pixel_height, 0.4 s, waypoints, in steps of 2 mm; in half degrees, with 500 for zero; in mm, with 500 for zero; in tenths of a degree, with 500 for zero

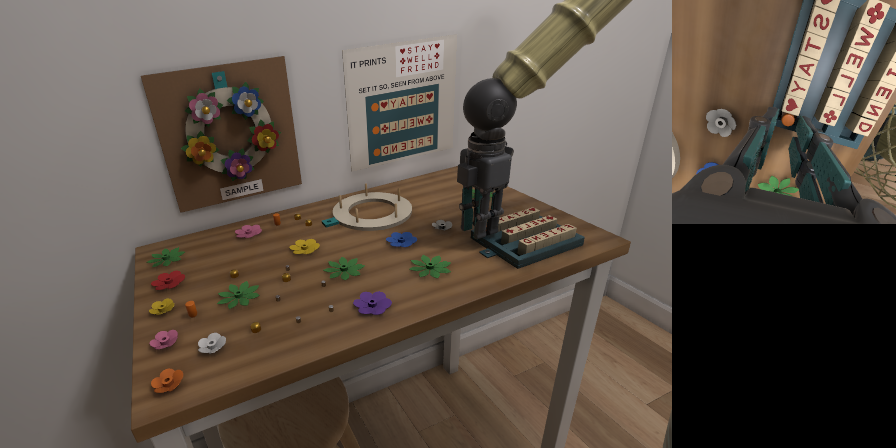R 248 410 738, 0 100 0, 39 1 -92, 26. Base. Camera 1235, -4 46 89, 100 9 0

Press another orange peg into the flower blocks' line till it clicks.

R479215420500501500501 B500500500
